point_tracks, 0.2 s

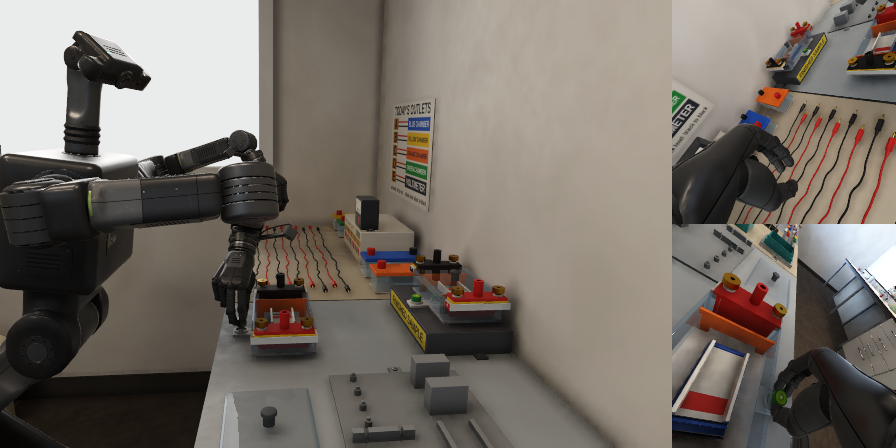R -201 198 1058, -2 98 19, -13 19 -97, 14, tips 15 32 124, 24 61 125, 6 61 125, -10 42 56, -22 42 51. L -194 -43 1491, -2 98 20, -92 -10 37, 16, tips 15 -31 125, 24 -62 126, 6 -62 125, -10 -41 66, -21 -39 59. Base. Camera 442, 3 -98 -19
0: (239.7, 261.5, 1.035)
1: (242.8, 313.2, 1.074)
2: (237.8, 319.1, 1.041)
3: (0.015, 0.032, 0.124)
4: (0.024, 0.061, 0.125)
5: (0.006, 0.061, 0.125)
6: (-0.010, 0.042, 0.056)
7: (-0.022, 0.042, 0.051)
10: (270.0, 168.4, 1.467)
11: (264.9, 208.0, 1.497)
12: (275.3, 209.0, 1.484)
13: (0.015, -0.031, 0.125)
14: (0.024, -0.062, 0.126)
15: (0.006, -0.062, 0.125)
16: (-0.010, -0.041, 0.066)
17: (-0.021, -0.039, 0.059)
base: (0.000, 0.000, 0.000)

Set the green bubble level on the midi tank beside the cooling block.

0: (239.7, 262.4, 1.035)
1: (241.9, 315.3, 1.067)
2: (238.9, 318.8, 1.048)
3: (0.017, 0.045, 0.119)
4: (0.022, 0.054, 0.123)
5: (0.006, 0.054, 0.122)
7: (-0.021, 0.041, 0.051)
10: (270.0, 168.4, 1.467)
11: (265.0, 208.0, 1.497)
12: (275.3, 209.1, 1.484)
13: (0.015, -0.032, 0.125)
14: (0.024, -0.061, 0.126)
